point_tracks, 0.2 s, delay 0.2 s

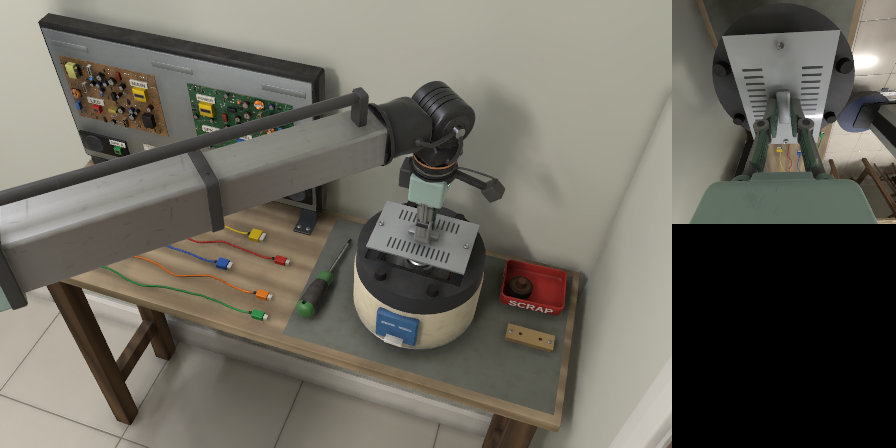R 143 7 1076, 0 68 73, -36 69 -63, 15. Base. Camera 986, 0 -68 -73
0: (431.8, 172.2, 0.988)
1: (427.0, 219.7, 1.087)
2: (421.0, 234.8, 1.065)
base: (0.000, 0.000, 0.000)

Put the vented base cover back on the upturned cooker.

0: (429.6, 181.2, 1.004)
1: (423.7, 230.4, 1.098)
2: (420.1, 238.9, 1.086)
